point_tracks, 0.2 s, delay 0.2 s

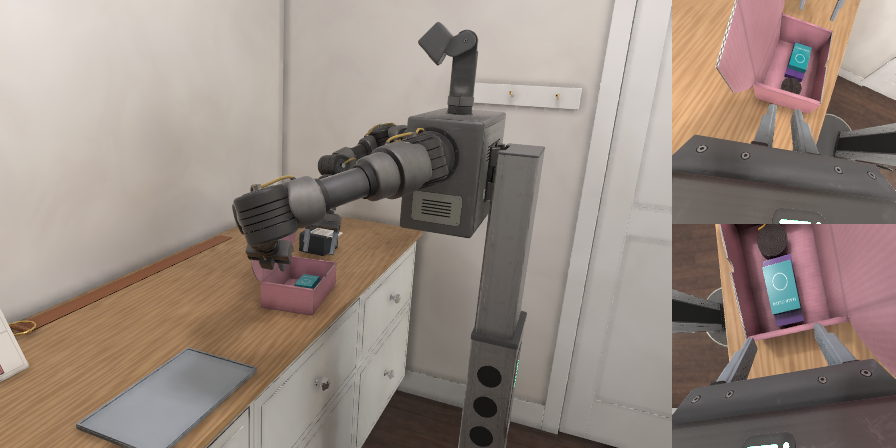R -56 84 1815, -15 98 -13, -96 -11 25, 80. L -161 113 1491, 8 47 88, 98 11 -15, 22. Base. Camera 708, 4 -96 -28
0: (323.6, 212.9, 1.831)
1: (332.6, 250.4, 1.803)
2: (303.6, 246.6, 1.828)
10: (267.1, 245.3, 1.386)
11: (283.0, 265.6, 1.488)
12: (268.1, 263.7, 1.495)
base: (0.000, 0.000, 0.000)

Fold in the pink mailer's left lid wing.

0: (323.6, 213.1, 1.833)
1: (332.6, 250.6, 1.804)
2: (303.6, 246.8, 1.829)
10: (232.3, 254.8, 1.360)
11: (252.7, 261.5, 1.475)
12: (237.6, 260.0, 1.480)
